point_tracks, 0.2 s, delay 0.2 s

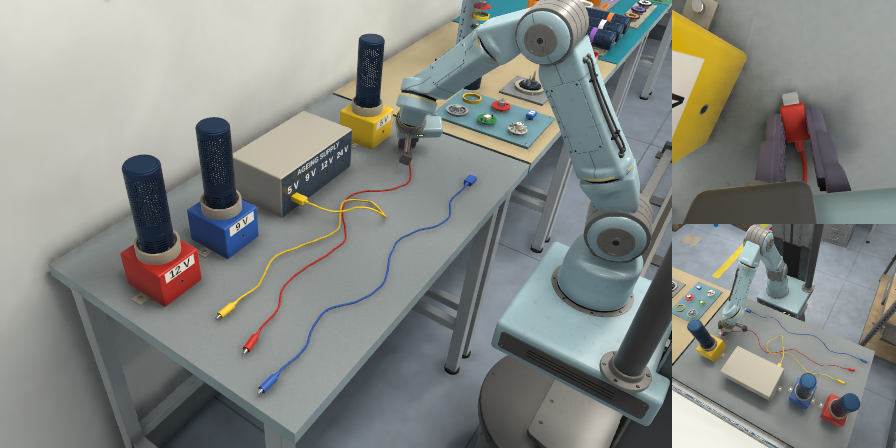R 164 -197 1465, -7 39 92, 100 -4 9, 18. Camera 773, 3 -78 -63
0: (411.6, 114.4, 1.355)
1: (394.9, 142.1, 1.463)
2: (410.2, 141.7, 1.466)

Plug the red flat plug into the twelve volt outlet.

0: (411.2, 111.0, 1.346)
1: (398.1, 138.9, 1.456)
2: (406.3, 138.7, 1.457)
